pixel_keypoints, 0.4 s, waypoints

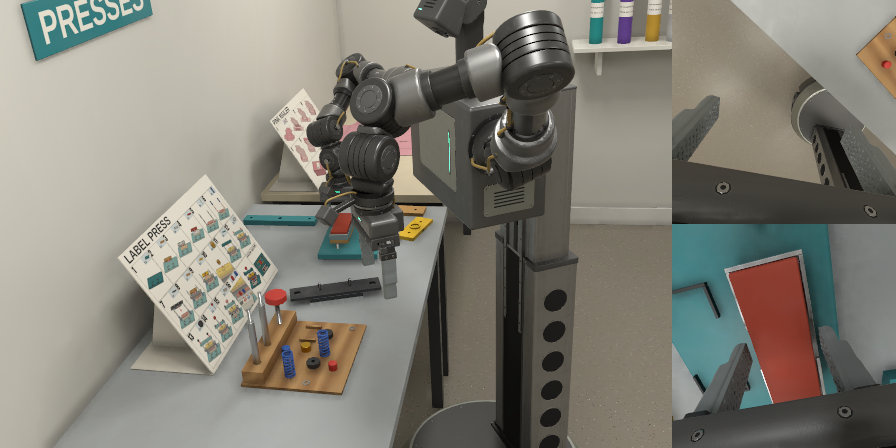R 19 -9 2163, 10 90 43, -98 1 20, 61. L 71 83 1197, 9 90 43, -25 -39 88, 110. Base. Camera 1759, -9 -90 -43

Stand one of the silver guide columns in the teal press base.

R498428484515483484489483484 L536475500 B500500500
